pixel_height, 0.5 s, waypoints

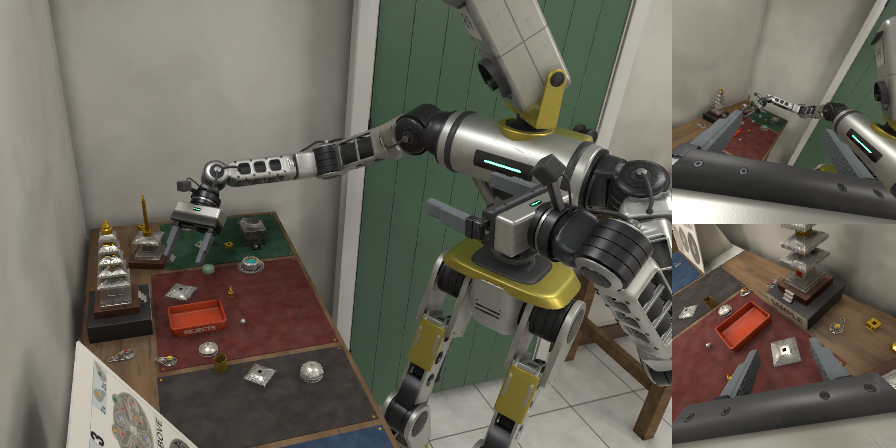R -302 672 1098, -22 63 -75, -96 0 28, 68. L 196 309 699, -57 7 82, 81 -12 57, 110. Base. Camera 750, 3 46 89, 100 -6 0

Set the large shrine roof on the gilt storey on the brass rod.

R180278036500495500500 L468193441
